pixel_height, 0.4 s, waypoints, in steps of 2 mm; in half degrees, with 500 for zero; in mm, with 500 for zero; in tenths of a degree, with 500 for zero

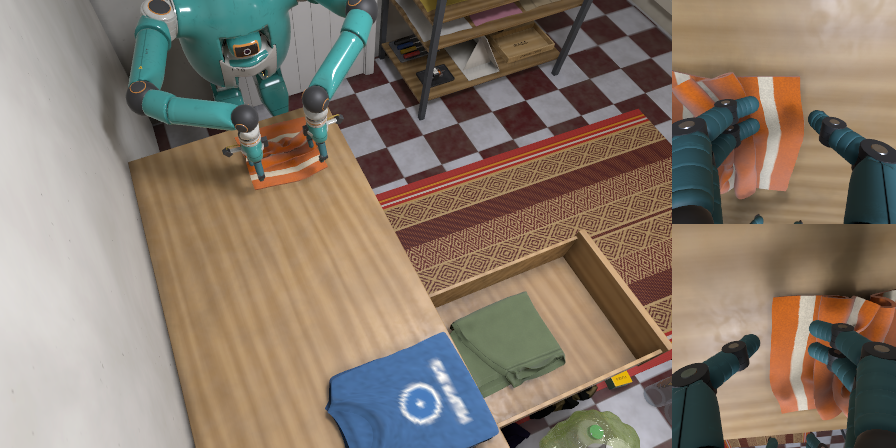R -266 1217 908, -2 100 4, -36 -5 93, 45, tips 0 -31 145, 12 31 146, -12 31 146. L -85 1222 980, -3 100 6, 36 6 -93, 45, tips 0 32 145, 12 -31 146, -12 -31 146. Base. Camera 2103, -2 86 50, 100 2 0

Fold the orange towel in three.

R259180412498500499499t500500500i500499501m500499501 L319162411498499499498t500500501i500501501m500501501
